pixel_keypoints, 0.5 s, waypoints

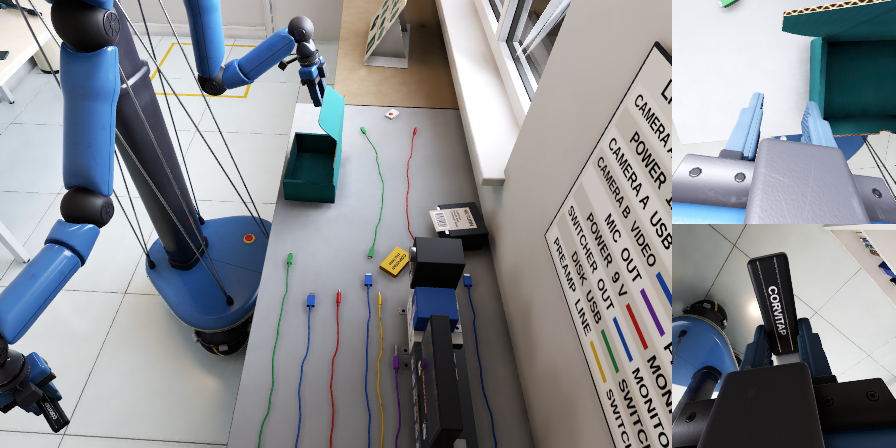R -589 357 887, -2 66 75, -69 54 -49, 29. L -50 -406 1420, 23 70 68, -31 71 -63, 41. Base. Camera 1720, 1 -66 -75

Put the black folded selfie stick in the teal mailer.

R178729499219753497201773503 L474261499481320499487305499 B502516486
